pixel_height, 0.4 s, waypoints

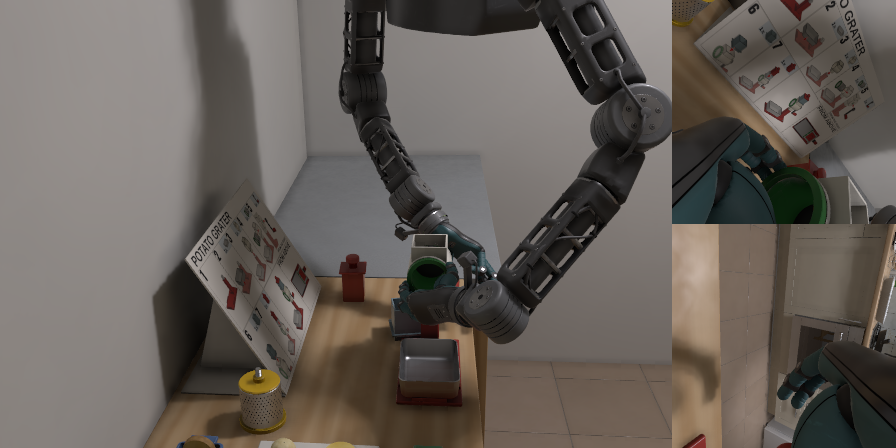R 223 658 1264, -3 57 -82, 96 25 14, 71, tips 15 4 125, 24 89 126, 6 90 125, -10 40 66. L 139 567 1149, 12 0 99, 86 -50 -11, 70, tips 15 -8 124, 21 -92 126, 3 -93 126, -12 -87 122. Base. Camera 749, -2 37 93, 100 5 0

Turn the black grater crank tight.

R489249180501501500499t500501500i500500500m500500500r500500500 L429277181500499500485t501463493i499520500m501512500r501504500 B500500500
